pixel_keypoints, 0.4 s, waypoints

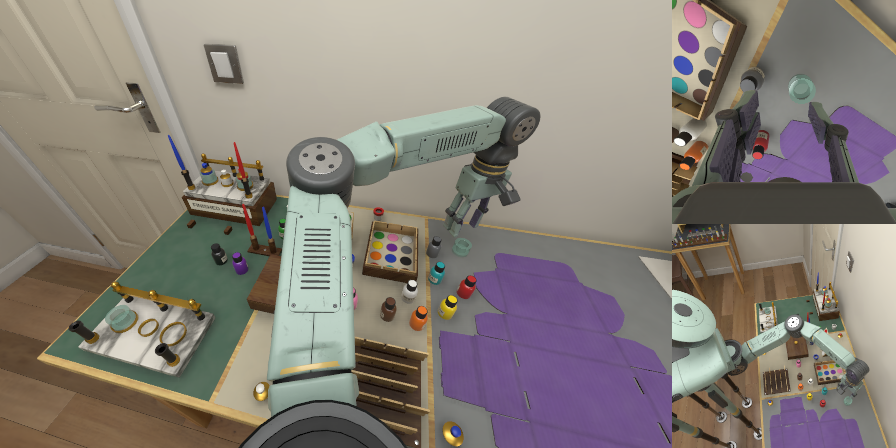R 308 -2 644, -1 74 67, 95 -21 24, 55. Base. Camera 547, 0 -73 -68

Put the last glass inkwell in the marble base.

R647457563617518559642509554 B500500500
